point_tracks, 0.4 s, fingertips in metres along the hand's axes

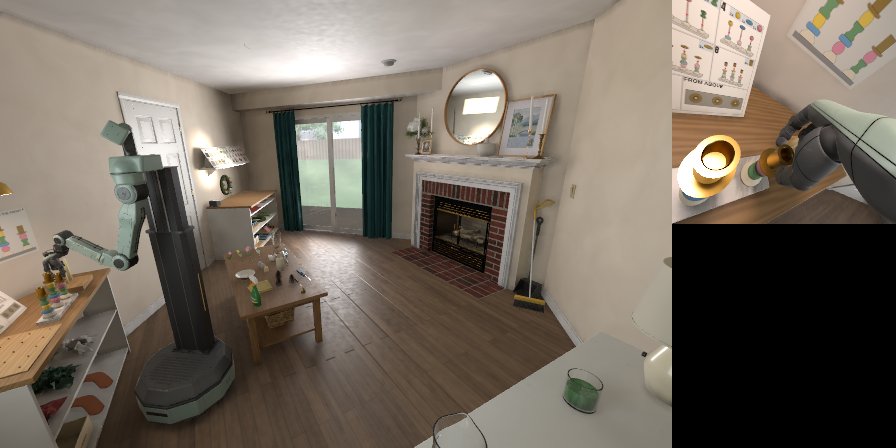R -1623 297 1632, 4 95 30, -97 -4 23, 18, tips 9 30 148, 30 80 150, 8 53 84, -14 50 75. Base. Camera 853, -4 -96 -29
0: (49.5, 255.1, 1.596)
1: (59.0, 274.3, 1.628)
2: (54.3, 273.8, 1.636)
3 thumb: (0.009, 0.030, 0.148)
4 index: (0.030, 0.080, 0.150)
5 middle: (0.008, 0.053, 0.084)
6 ring: (-0.014, 0.050, 0.075)
base: (0.000, 0.000, 0.000)

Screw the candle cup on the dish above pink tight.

0: (49.5, 255.0, 1.596)
1: (57.9, 274.1, 1.630)
2: (55.4, 273.8, 1.634)
3 thumb: (0.009, 0.050, 0.147)
4 index: (0.033, 0.060, 0.146)
6 ring: (-0.014, 0.050, 0.074)
